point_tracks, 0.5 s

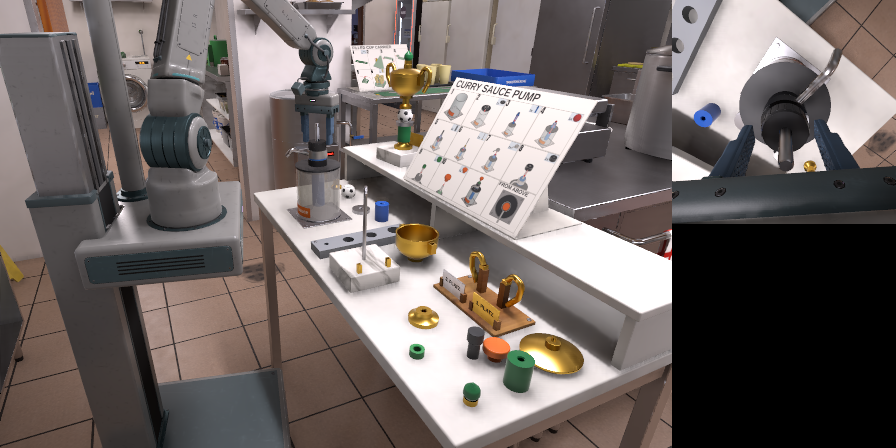R -50 -235 1242, 0 91 41, -90 -17 39, 61. Base. Camera 527, 0 -91 -41
0: (315.8, 92.9, 1.193)
1: (329.9, 139.2, 1.227)
2: (303.8, 136.3, 1.258)
base: (0.000, 0.000, 0.000)

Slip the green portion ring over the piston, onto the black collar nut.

0: (320.4, 58.9, 1.113)
1: (332.1, 109.0, 1.154)
2: (309.8, 107.6, 1.171)
